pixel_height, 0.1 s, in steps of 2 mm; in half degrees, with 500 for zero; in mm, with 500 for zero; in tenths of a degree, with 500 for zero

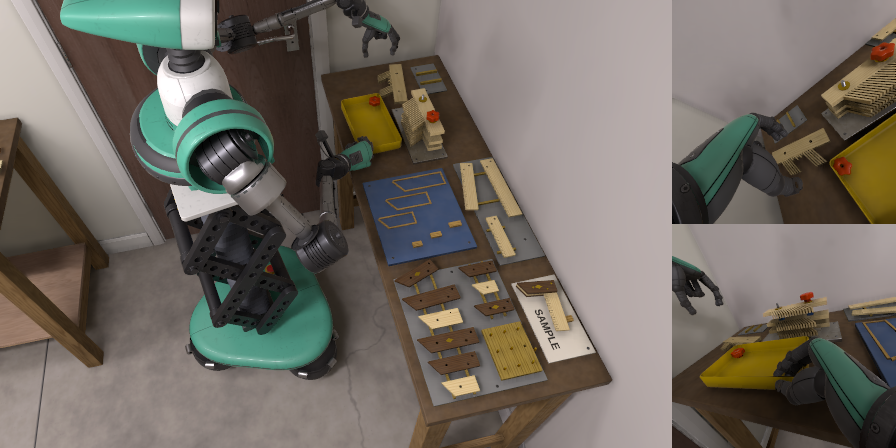R 20 1152 1141, -1 54 84, 97 -20 14, 0, tips 14 40 124, 24 53 125, 5 51 125, -10 43 56, -22 42 51. L 92 1013 1401, -1 100 -1, -99 -1 -17, 69, tips 15 -7 125, 23 -89 126, 7 -92 125, -10 -40 65, -21 -39 59. Base. Camera 2033, -3 81 59, 100 4 0

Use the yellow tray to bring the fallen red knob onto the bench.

R357142441500500500500t503532484i494479488m500483489r500500500l501499501 L384060497500494499507t500506500i500497500m500499500r500500502l500500502 B500500500
